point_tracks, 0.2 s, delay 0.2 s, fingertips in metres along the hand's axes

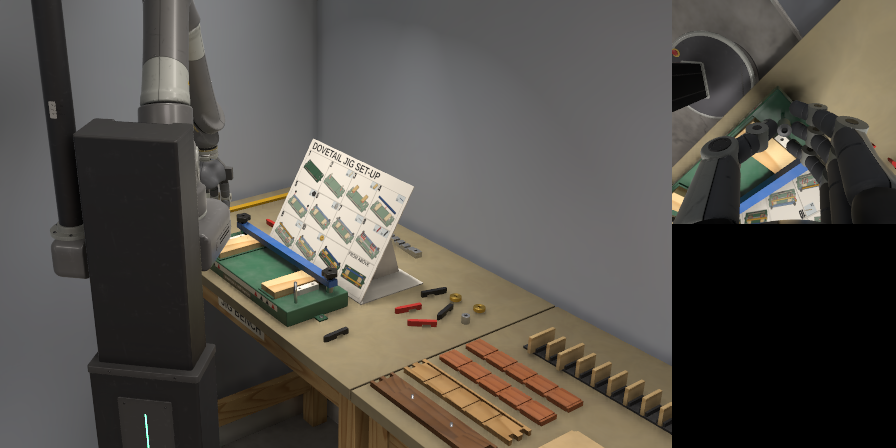R -320 -8 2365, 0 89 45, 16 -44 88, 17, tips 0 -21 176, 30 16 177, 0 20 179, -30 15 177. Base. Camera 1053, 0 -91 -40
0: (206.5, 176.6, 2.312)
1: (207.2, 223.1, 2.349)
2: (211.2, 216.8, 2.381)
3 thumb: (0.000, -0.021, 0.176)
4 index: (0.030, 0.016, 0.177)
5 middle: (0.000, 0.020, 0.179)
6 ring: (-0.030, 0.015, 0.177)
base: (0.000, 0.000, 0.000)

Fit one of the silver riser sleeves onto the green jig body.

0: (206.7, 179.2, 2.314)
1: (208.3, 224.3, 2.358)
2: (210.6, 220.5, 2.377)
3 thumb: (0.000, -0.018, 0.175)
5 middle: (0.000, 0.015, 0.177)
6 ring: (-0.030, 0.015, 0.178)
